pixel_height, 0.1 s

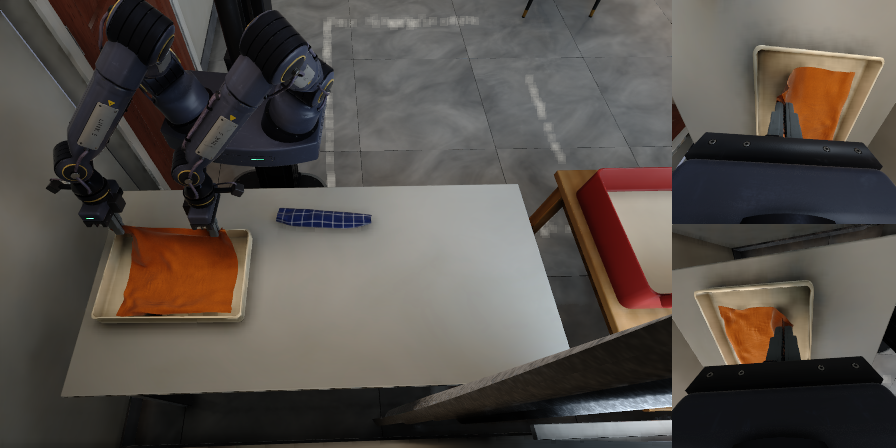R -538 860 459, 0 98 -18, -1 18 98, 2. L -302 873 461, 0 98 -17, 1 -17 -98, 2. Base. Camera 986, 1 88 48, 100 -1 0

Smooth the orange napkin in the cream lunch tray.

R118228126502500500498 L213230113500500500498 B500500500
